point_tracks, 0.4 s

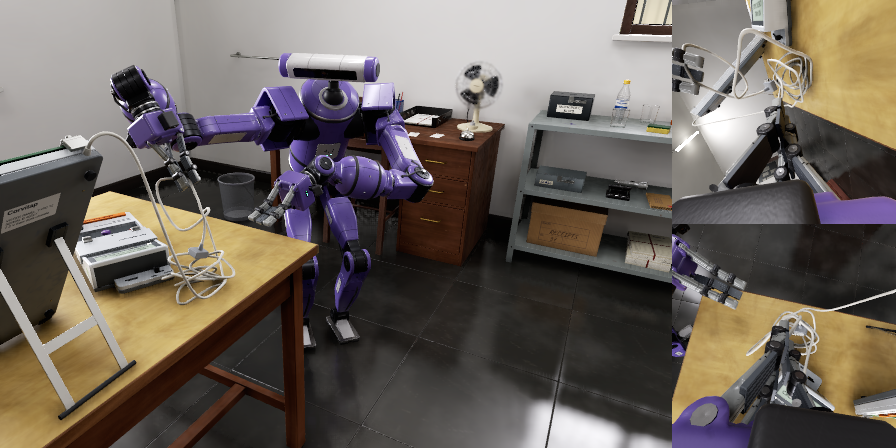R -354 -102 1142, 46 88 12, -48 37 -80, 0. L -189 -13 1251, -58 58 -57, 18 77 61, 0. Camera 1376, 1 -92 -40
0: (158.2, 133.4, 1.127)
1: (187.2, 178.2, 1.150)
2: (180.9, 180.7, 1.134)
10: (291.2, 192.7, 1.320)
11: (262.7, 221.1, 1.257)
12: (260.6, 215.1, 1.245)

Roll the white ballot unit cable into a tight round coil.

0: (158.9, 133.4, 1.130)
1: (187.8, 178.1, 1.152)
2: (181.5, 180.5, 1.136)
10: (290.9, 193.2, 1.321)
11: (261.9, 221.2, 1.258)
12: (259.9, 215.1, 1.246)
